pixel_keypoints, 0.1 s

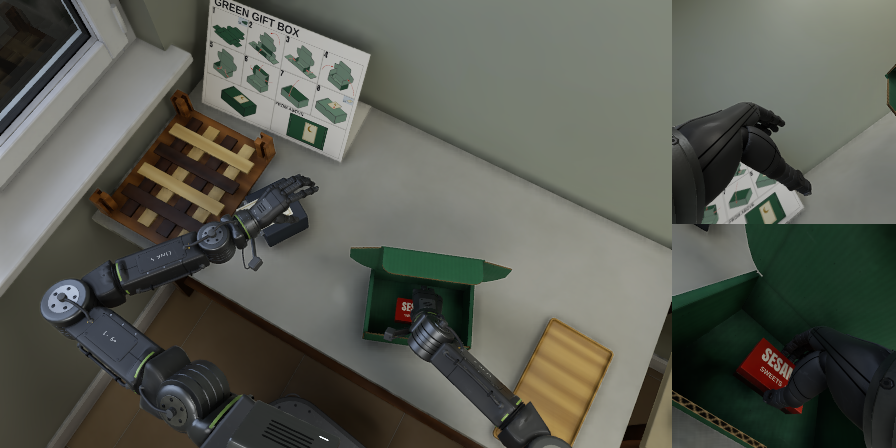R 183 198 1302, 0 38 93, 14 -92 38, 47, tips 12 8 104, 18 68 105, 3 68 105, -10 68 102, -23 64 92. L -69 -43 1215, 69 -11 72, -44 72 54, 80, tips 12 7 104, 18 -85 105, 3 -86 106, -10 -86 102, -23 -85 87. Base. Camera 1316, 0 -38 -93

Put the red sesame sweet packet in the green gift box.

R586607500578644503580611498t500514499i500493499m501494499r500498500l500500500 L423476500t500499500i500500500m500500500r500500500l500501501 B500500500
